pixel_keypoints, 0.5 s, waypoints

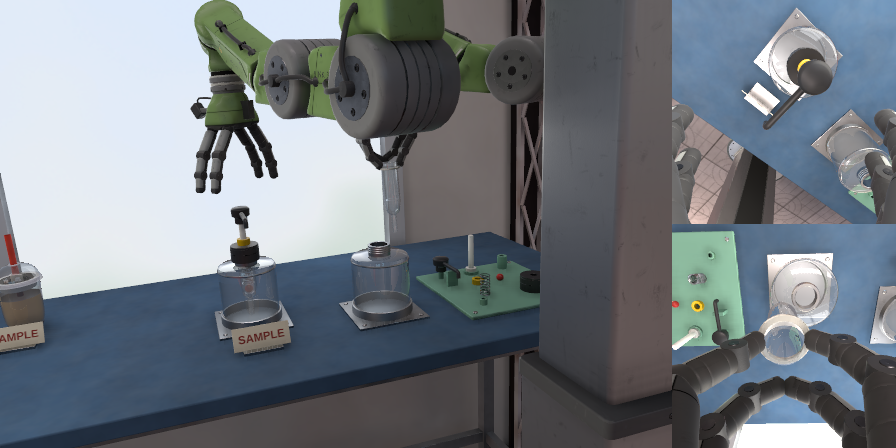R 96 -124 1046, 8 97 24, -96 14 -26, 26, tips 19 -20 146, 18 22 147, -18 6 142, -18 -6 142. L -174 -82 973, 7 97 24, 55 -24 80, 126, tips 18 74 147, 18 -74 147, -18 -74 147, -18 74 147. Base. Camera 424, -7 -97 -24

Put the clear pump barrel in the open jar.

R531315483542410482526412485t500514495i500476490m500495498r500506498 L396329501430421501374441501 B500500500
